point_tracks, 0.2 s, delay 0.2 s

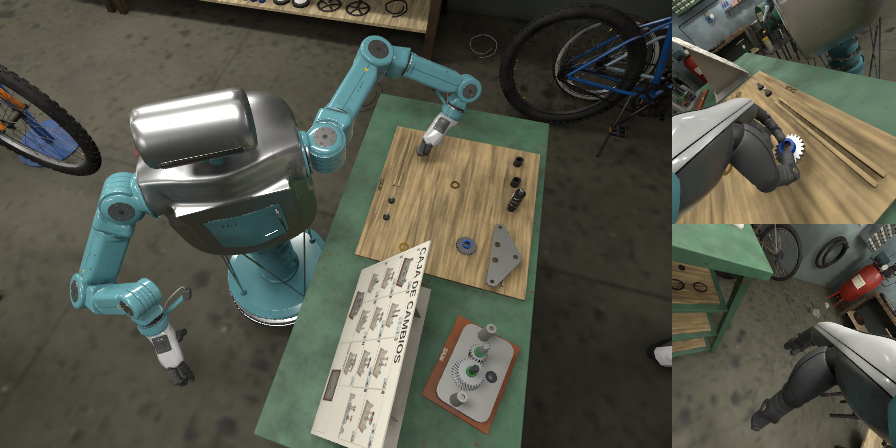R -377 329 1000, 3 41 91, 27 88 -40, 96, tips 15 -12 123, 21 106 124, 4 106 125. L 277 -233 1255, -12 39 91, 52 -76 40, 7, tips 16 -30 107, 18 -62 108, 7 -43 66. Base. Camera 1026, -6 -49 -87
0: (165.1, 348.0, 0.891)
1: (182.6, 331.2, 1.024)
2: (187.9, 377.7, 0.977)
3: (0.015, -0.012, 0.123)
4: (0.021, 0.106, 0.124)
5: (0.004, 0.106, 0.125)
10: (436.3, 125.8, 1.145)
11: (424.6, 146.2, 1.260)
12: (420.9, 152.2, 1.249)
13: (0.016, -0.030, 0.107)
14: (0.018, -0.062, 0.108)
15: (0.007, -0.043, 0.066)
base: (0.000, 0.000, 0.000)

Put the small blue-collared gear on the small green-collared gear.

0: (165.0, 347.9, 0.891)
1: (182.6, 331.2, 1.024)
2: (187.9, 377.7, 0.977)
10: (436.9, 125.6, 1.138)
11: (424.5, 147.1, 1.251)
12: (421.8, 151.5, 1.243)
13: (0.020, -0.049, 0.097)
14: (0.022, -0.044, 0.097)
15: (0.007, -0.044, 0.063)
